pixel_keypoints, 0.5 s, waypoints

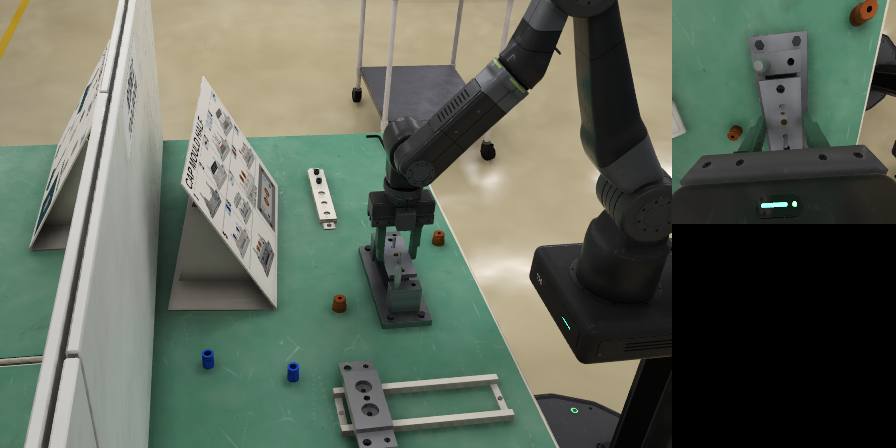R 110 52 1420, -4 83 56, 99 -5 15, 50. Base. Camera 917, 4 -83 -56

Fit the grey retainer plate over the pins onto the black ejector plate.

R565466505542549505574547504 B500500500
